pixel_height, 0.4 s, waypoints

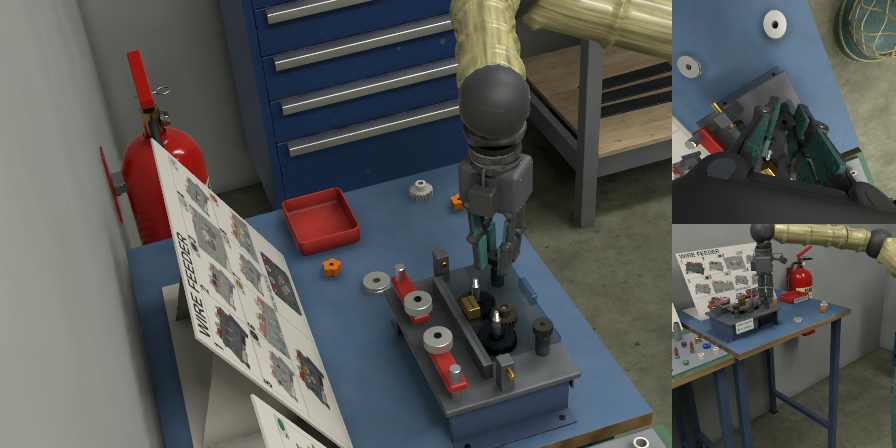R 117 877 1051, 0 100 0, 87 0 -49, 21. Camera 1009, -7 61 79, 99 11 0

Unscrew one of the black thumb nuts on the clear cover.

R496250132500513500511
